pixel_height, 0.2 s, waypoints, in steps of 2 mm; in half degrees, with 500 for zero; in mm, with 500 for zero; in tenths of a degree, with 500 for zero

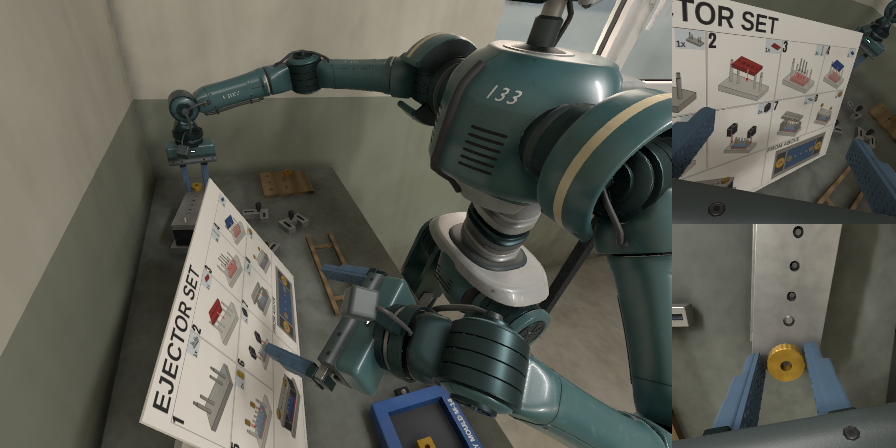R -335 474 797, -1 100 0, -91 -1 -42, 34. L -12 331 277, -72 40 56, 49 -28 83, 110. Base. Camera 1424, 4 58 81, 100 -7 0

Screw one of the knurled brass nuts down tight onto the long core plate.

R196184476501397500500 L305309547 B500500500
